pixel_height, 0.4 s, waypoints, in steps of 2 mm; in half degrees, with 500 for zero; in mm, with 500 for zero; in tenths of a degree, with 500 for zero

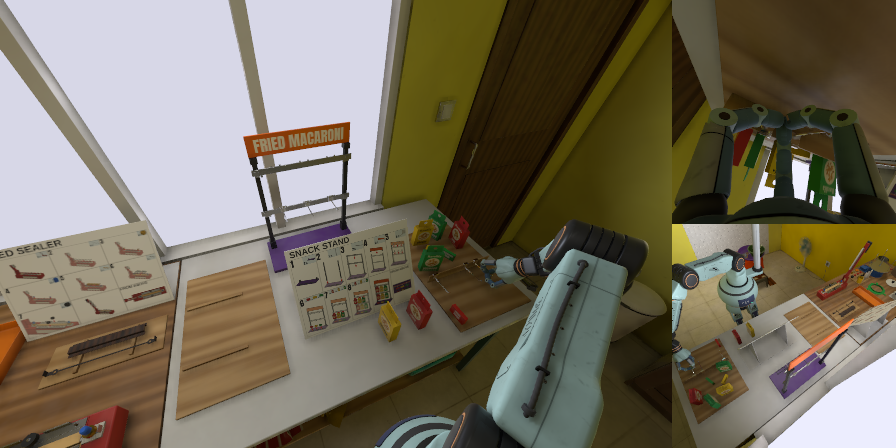R 577 760 582, -19 84 51, -93 0 -36, 0, tips 0 -9 133, 7 5 132, -6 3 132. Base. Camera 1578, 0 66 75, 100 0 0

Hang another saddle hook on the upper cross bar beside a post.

R485273406491500497501t500508494i496494496m506496495 B500500500
